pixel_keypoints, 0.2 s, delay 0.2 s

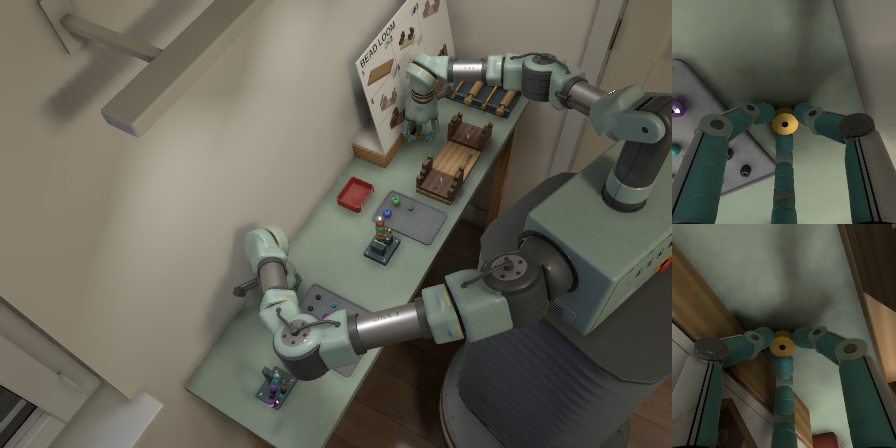R 231 -250 1690, 6 53 85, -2 85 -53, 21, tips 0 -19 147, 15 9 147, -16 10 147. L -128 171 1461, 7 53 85, -86 -40 32, 21, tips 0 19 147, 16 -9 147, -16 -9 147. Base. Camera 1309, -11 -55 -83

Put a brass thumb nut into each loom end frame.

R584320500581359497582369503t500510495i488493493m512492493 L438570500442602498450608502t500487493i483510490m515509491 B500500500
